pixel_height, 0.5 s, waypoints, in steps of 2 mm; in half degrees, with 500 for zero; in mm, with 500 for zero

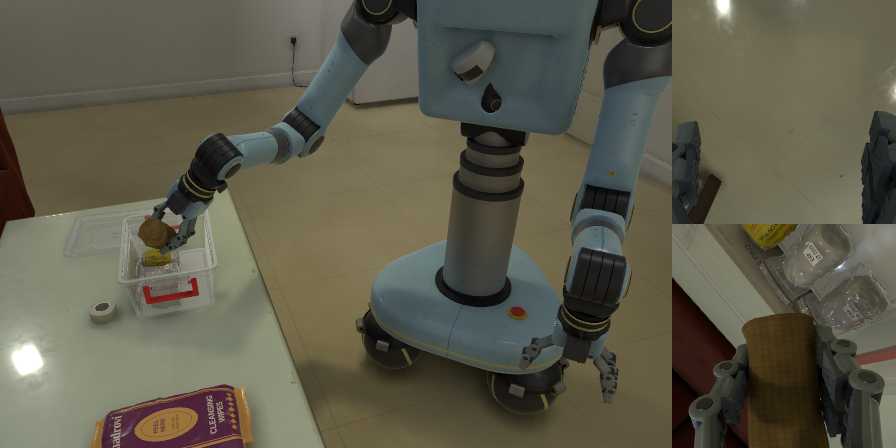R -355 572 916, -61 79 5, 71 58 -41, 40. L 363 657 621, 7 99 14, 90 0 -44, 104. Camera 1124, 0 51 86, 100 1 0

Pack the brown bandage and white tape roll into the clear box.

R163224274560460483499 L563377234
